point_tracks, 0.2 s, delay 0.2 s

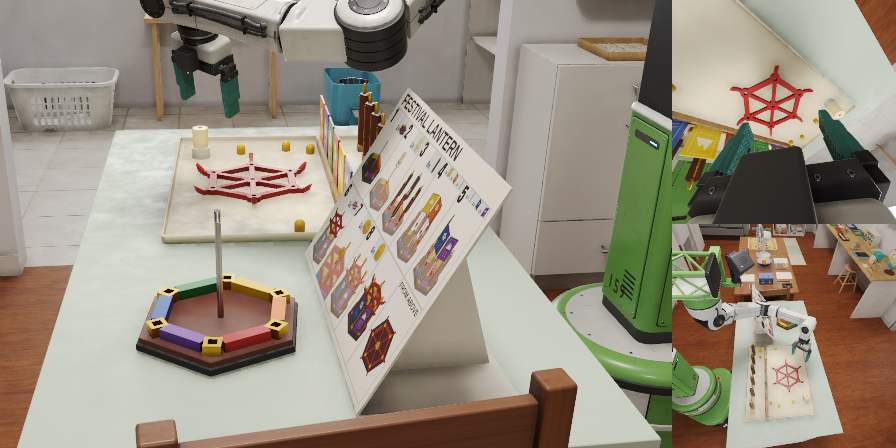R -220 -216 1448, 3 76 65, -80 -37 47, 94. Base. Camera 557, 2 -92 -39
0: (199.1, 36.4, 1.370)
1: (232.9, 108.7, 1.422)
2: (184.8, 89.1, 1.475)
base: (0.000, 0.000, 0.000)

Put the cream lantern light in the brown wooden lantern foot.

0: (193.8, 49.7, 1.462)
1: (230.2, 111.8, 1.529)
2: (177.5, 97.6, 1.565)
